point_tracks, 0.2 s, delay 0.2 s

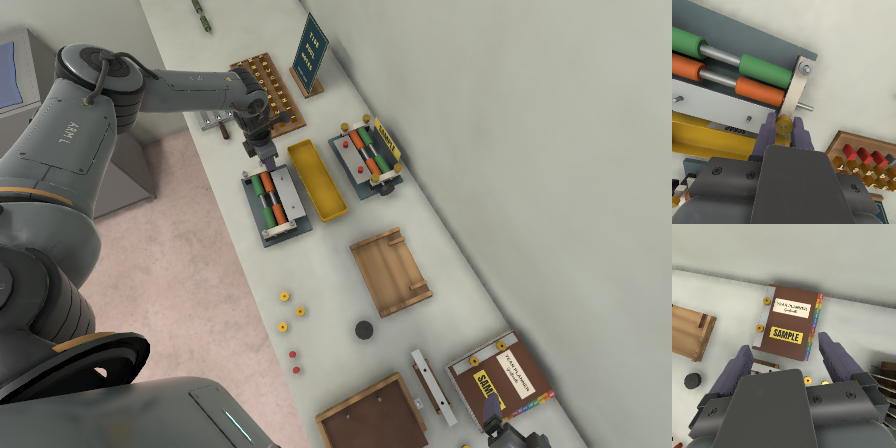R 338 372 606, 38 -10 92, 75 62 -24, 94. L -200 -181 955, 0 36 93, -51 -80 31, 24. Base. Head 42 69. Camera 902, 0 -36 -93
0: (525.2, 473.4, 0.496)
1: (488.7, 398.7, 0.620)
2: (542.4, 445.3, 0.593)
10: (258.6, 136.8, 0.843)
11: (264.1, 156.1, 0.961)
12: (270.7, 167.1, 0.948)
base: (0.000, 0.000, 0.000)
head: (0.725, 1.200)

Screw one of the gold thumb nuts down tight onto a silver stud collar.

0: (525.3, 473.5, 0.496)
1: (488.8, 398.7, 0.620)
2: (542.6, 445.3, 0.593)
10: (258.5, 136.7, 0.843)
11: (267.4, 158.5, 0.958)
12: (267.7, 164.4, 0.951)
